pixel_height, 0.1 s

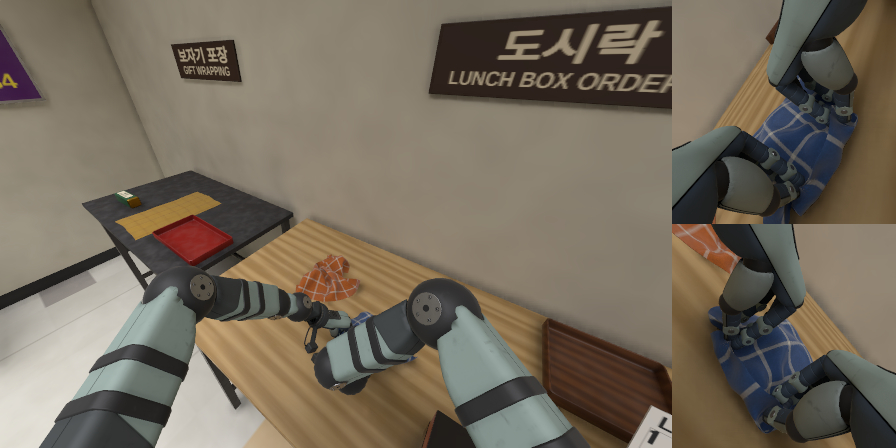R 66 673 337, -2 99 11, 54 -8 83, 0, tips 12 33 104, 17 44 106, 4 48 104, -10 40 102. L 19 672 398, 11 99 -5, -93 8 -36, 0, tips 8 -37 103, 18 -40 105, 4 -48 105, -11 -40 103. Base. Camera 695, 0 56 83, 100 0 0

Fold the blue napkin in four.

R359360022500500500499t501499498i501503500m499506500r499510501 Lt504503500i500493501m500494500r500490501 B500500500
